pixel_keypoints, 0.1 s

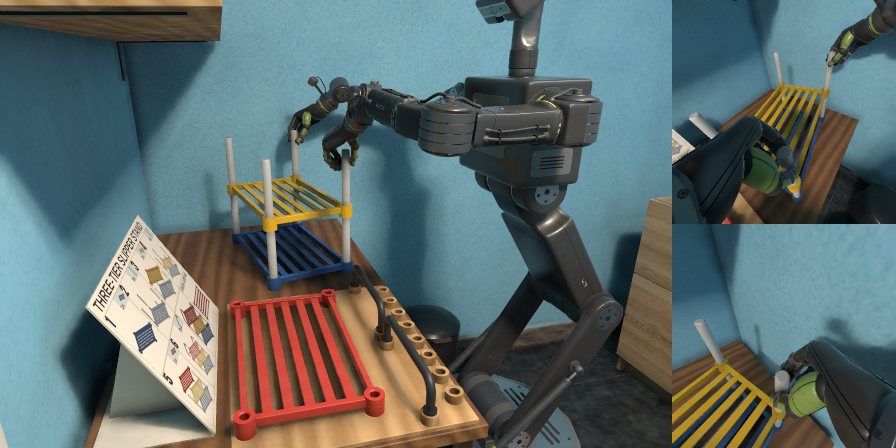R -140 -284 1579, -39 92 -4, -67 -25 70, 19, tips 15 27 125, 21 60 126, 4 62 125, -12 55 122, -27 57 110. L 23 -168 1256, 20 69 70, 93 9 -35, 19, tips 14 -26 125, 21 -60 126, 4 -61 125, -13 -54 122, -28 -56 109. Base. Camera 591, -2 -94 -34

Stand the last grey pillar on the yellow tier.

R469314493463366490452363501t500485500i500518500m500517500r500518500l500520500 L500329495519390488496388495t501515500i500481500m500483500r500476500l500480500 B500500500
